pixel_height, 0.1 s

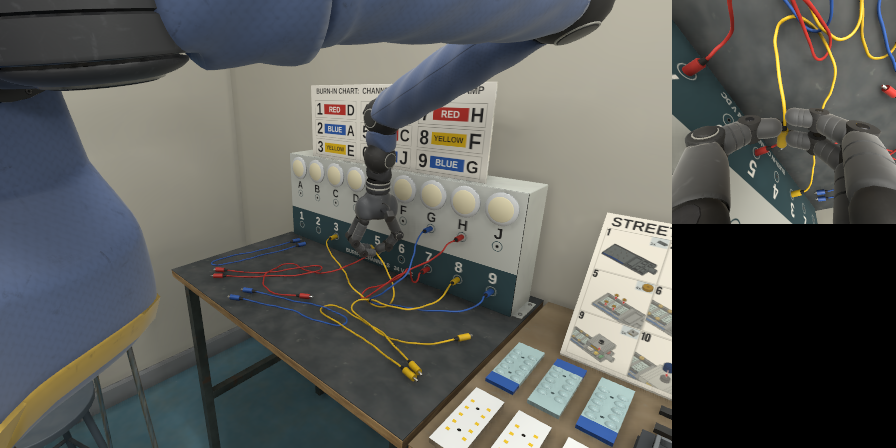R 96 418 968, -3 99 12, -97 1 -25, 3, tips 0 -14 158, 15 11 159, -15 13 160. Base. Camera 511, 0 33 94, 100 1 0

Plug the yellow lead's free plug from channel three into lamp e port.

R365239131500537500497t500507497i500496498m500492498 B500500500
